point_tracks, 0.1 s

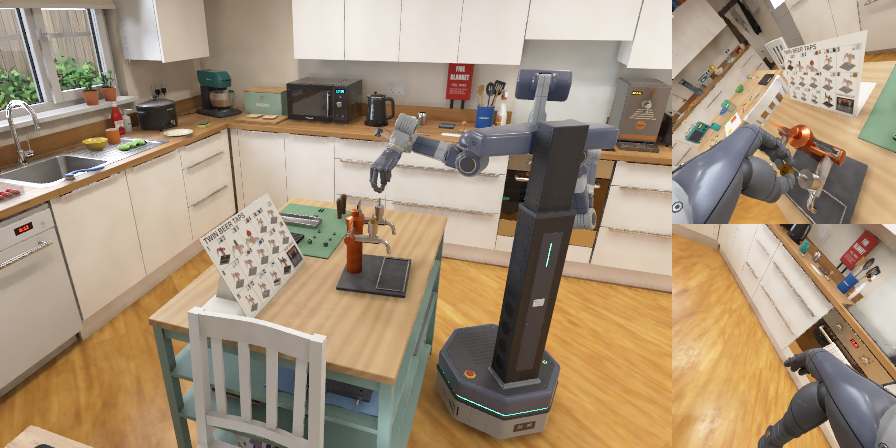R 1070 -165 2180, 0 91 42, -21 -41 89, 96, tips 15 -12 123, 21 106 124, 4 106 125, -13 107 122, -28 104 102. L 155 -128 1618, 1 91 42, 71 -30 64, 9, tips 14 -34 124, 24 -56 125, 6 -60 125, -10 -43 56, -22 -42 51. Base. Camera 877, 0 -91 -42
0: (564.7, 164.1, 2.130)
1: (567.6, 192.6, 2.128)
2: (551.9, 184.3, 2.232)
3: (0.015, -0.012, 0.123)
4: (0.021, 0.106, 0.124)
5: (0.004, 0.106, 0.125)
6: (-0.013, 0.107, 0.122)
7: (-0.028, 0.104, 0.102)
10: (379.9, 154.0, 1.568)
11: (381.3, 185.9, 1.627)
12: (376.0, 187.9, 1.609)
13: (0.014, -0.034, 0.124)
14: (0.024, -0.056, 0.125)
15: (0.006, -0.060, 0.125)
16: (-0.010, -0.043, 0.056)
17: (-0.022, -0.042, 0.051)
base: (0.000, 0.000, 0.000)

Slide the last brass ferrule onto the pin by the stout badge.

0: (564.7, 164.1, 2.130)
1: (567.5, 192.6, 2.128)
2: (551.9, 184.3, 2.232)
10: (379.8, 156.3, 1.575)
11: (380.4, 188.4, 1.632)
12: (376.8, 189.8, 1.619)
13: (0.014, -0.043, 0.122)
14: (0.023, -0.054, 0.124)
15: (0.006, -0.054, 0.123)
16: (-0.010, -0.042, 0.056)
